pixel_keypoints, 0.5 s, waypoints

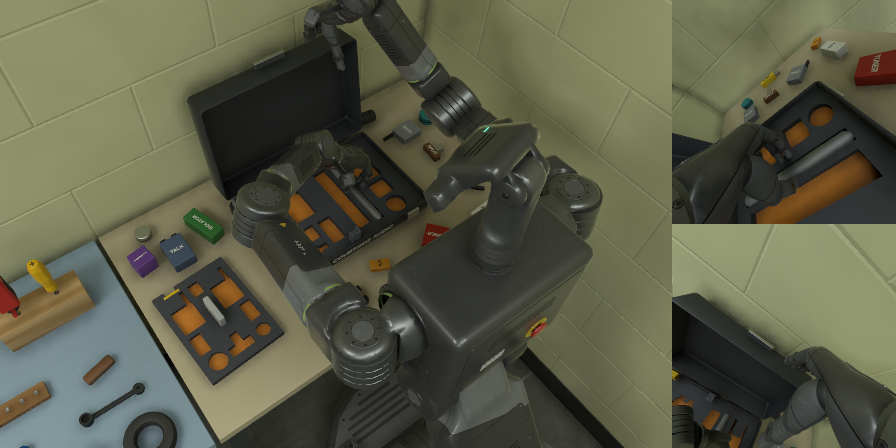R -24 -369 1310, 0 57 82, -58 -67 46, 96, tips 15 -12 123, 21 106 124, 4 106 125, -13 107 122, -28 104 102. L 46 -99 1553, -1 57 82, -81 48 -34, 26, tips 16 -25 125, 24 -66 125, 7 -66 126, -10 -42 58, -22 -41 52. Base. Camera 1268, 0 -57 -82

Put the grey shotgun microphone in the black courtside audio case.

R487166500 L519387492509442492526428493t499500500i500500500m500500500r500502507l501502507 B500500500
